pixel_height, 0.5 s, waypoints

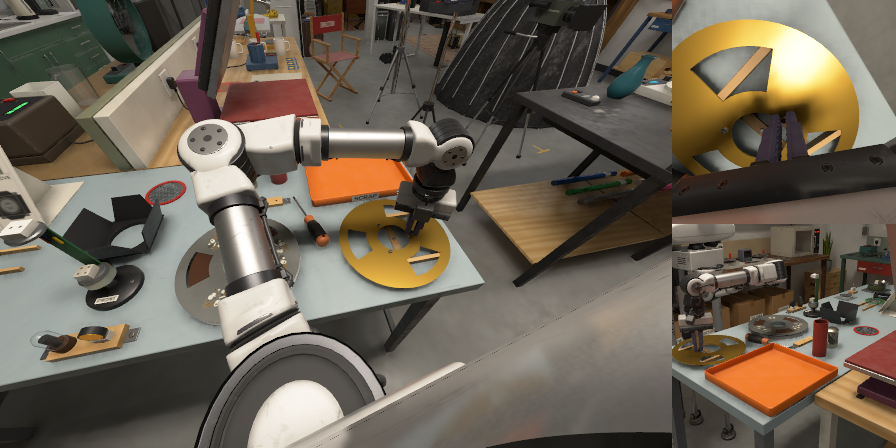R 185 421 344, 0 100 0, 95 0 -30, 8. Base. Camera 454, 0 76 65, 100 0 0

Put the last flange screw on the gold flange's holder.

R411229030500500500514 B500501500
